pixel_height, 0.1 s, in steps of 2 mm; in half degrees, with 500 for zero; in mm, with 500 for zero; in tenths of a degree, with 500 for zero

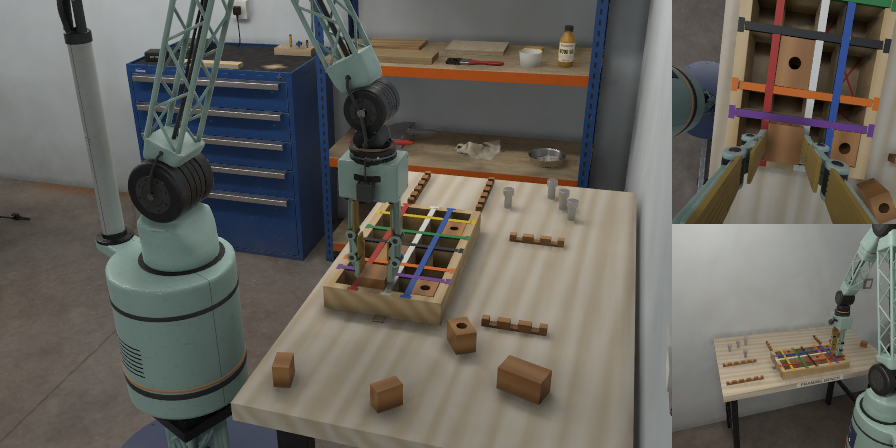R 51 755 1356, 0 100 1, 94 0 -34, 54. Base. Camera 1682, -2 44 90, 100 4 0

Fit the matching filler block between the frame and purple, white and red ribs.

R375267461500500500491 B500500500
